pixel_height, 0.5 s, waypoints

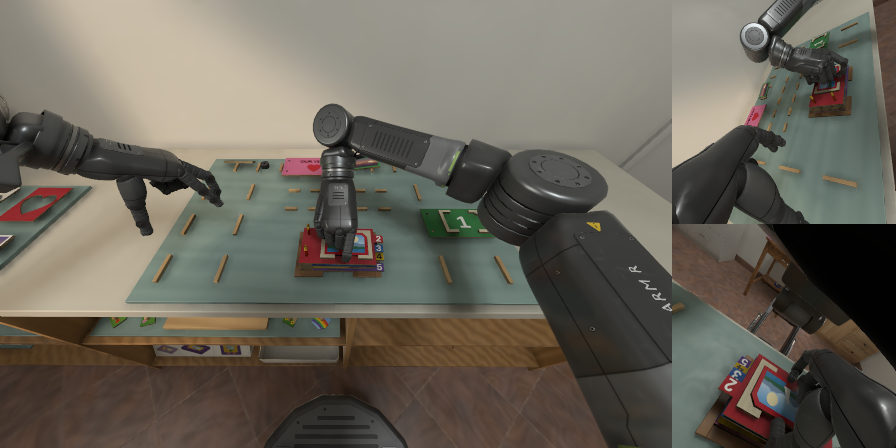R 20 376 273, 3 100 -6, -4 -6 -100, 31, tips 16 16 107, 16 79 109, 6 44 64, -10 42 58, -22 41 52. L -261 274 267, 0 100 0, -77 0 -64, 96, tips 15 10 124, 24 -103 125, 6 -104 125, -10 -40 66, -21 -39 59. Base. Head 0 36. Camera 420, 0 75 66, 100 0 0

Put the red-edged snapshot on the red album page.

R345243048500500500505t500497505i500504505m500500500r500499501l501499501 L182212146500500500499i500500500m500500500r500500500l500500500 B500500500
